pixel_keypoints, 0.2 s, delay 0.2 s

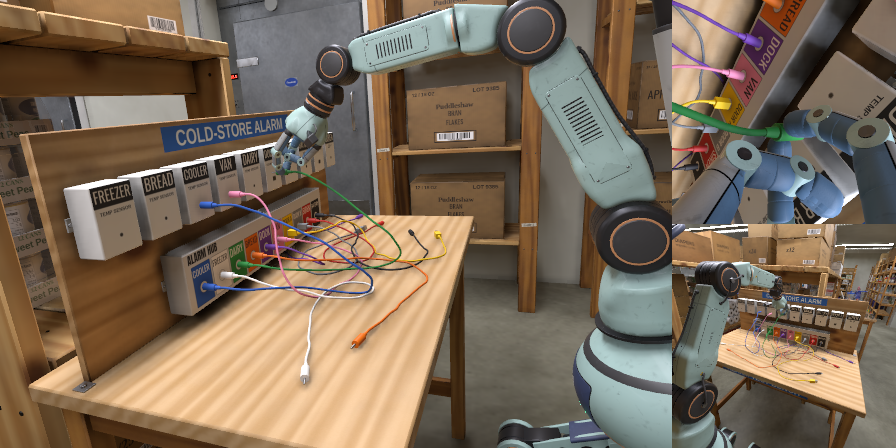R -113 -119 980, -48 78 42, -81 -57 13, 17, tips 0 27 100, 11 2 142, -11 2 142. Base. Camera 371, -8 -96 -26

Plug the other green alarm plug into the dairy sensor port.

R465362494445436496437427494t500500500i485498491m516497491 B500500500
